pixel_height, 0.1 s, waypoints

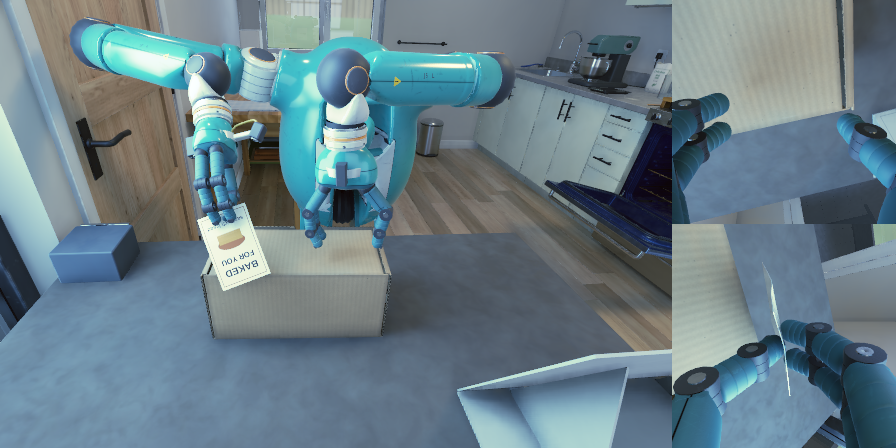R -158 265 473, 20 73 -66, -15 -64 -75, 0, tips 0 -8 145, 12 5 147, -12 7 147. L 30 305 481, 7 100 -6, 98 -8 -20, 77, tips 0 47 146, 12 -46 146, -12 -47 147. Base. Camera 498, 2 50 86, 100 -4 0

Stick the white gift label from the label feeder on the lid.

R261207230505507515501t500503499i500496498m500497499 L346236194500499500499t500500500i500500500m500500500 B499500500
